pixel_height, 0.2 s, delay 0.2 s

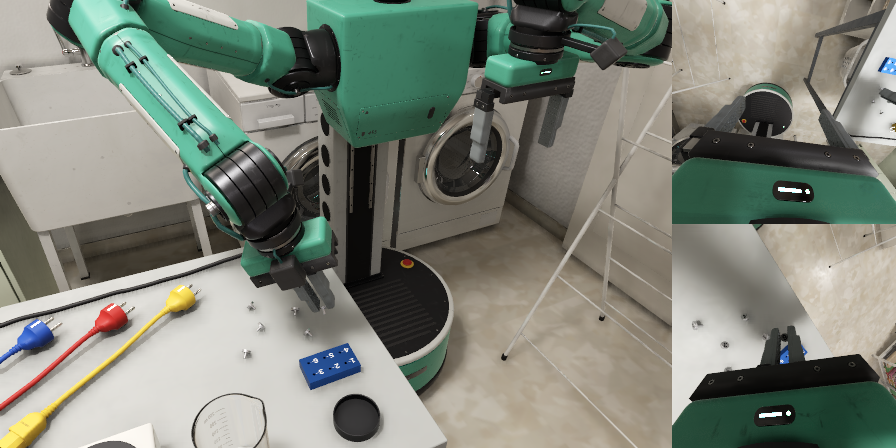R -21 450 472, 38 92 9, 93 -37 -5, 11. L 246 280 601, 0 100 0, -92 0 -40, 110. Camera 507, 0 57 82, 100 0 0

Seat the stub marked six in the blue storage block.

R317306060521543487489 L513143227500500500500
